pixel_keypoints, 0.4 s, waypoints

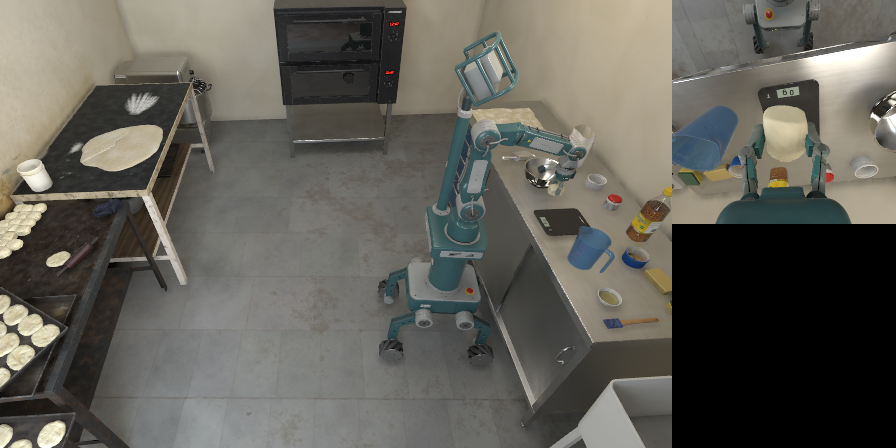R 936 -148 1739, 0 71 70, 6 -70 71, 39. Base. Camera 1457, 0 -71 -70

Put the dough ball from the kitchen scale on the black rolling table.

R728413500719453502714441497 B438450415
